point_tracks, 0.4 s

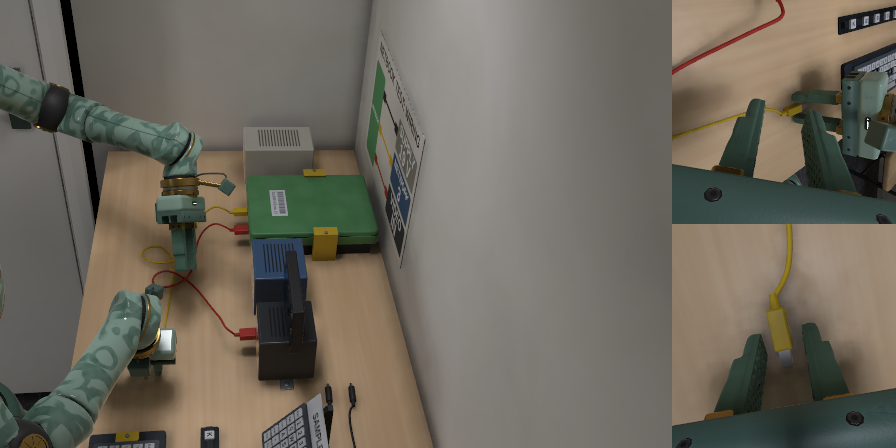R -332 253 1301, -12 53 84, 99 1 14, 29. L -269 71 1333, 7 100 -1, -21 1 -98, 30. Base. Camera 1064, 8 -77 -64
0: (138.7, 340.1, 1.201)
1: (131.3, 367.7, 1.298)
2: (159.8, 367.2, 1.305)
10: (180.1, 195.9, 1.333)
11: (179.2, 263.5, 1.308)
12: (190.4, 261.8, 1.357)
base: (0.000, 0.000, 0.000)

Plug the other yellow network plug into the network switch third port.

0: (138.9, 340.2, 1.201)
1: (131.5, 367.8, 1.298)
2: (160.0, 367.2, 1.305)
10: (179.0, 200.9, 1.319)
11: (174.6, 268.6, 1.287)
12: (186.7, 268.5, 1.335)
